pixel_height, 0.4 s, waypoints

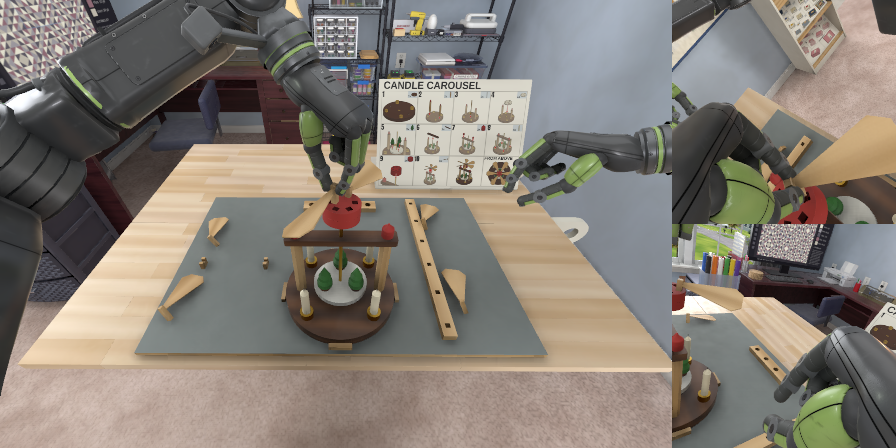R 282 261 364, -55 84 -2, -59 -37 72, 4, tips 15 34 124, 15 61 126, 6 44 74, -10 40 66, -21 39 59. L -2 214 317, -1 100 -9, -89 4 45, 0, tips 15 -37 124, 16 -56 125, 7 -44 65, -10 -43 57, -22 -42 52. Base. Head 0 42. Camera 500, 0 67 74, 100 0 0

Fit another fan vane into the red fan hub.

R519191239500500500501t500500500i500500500m500500500r500500500l500500500 L334184284497500501501t501494499i501506498m500500499r500500500l500500500 B500500500
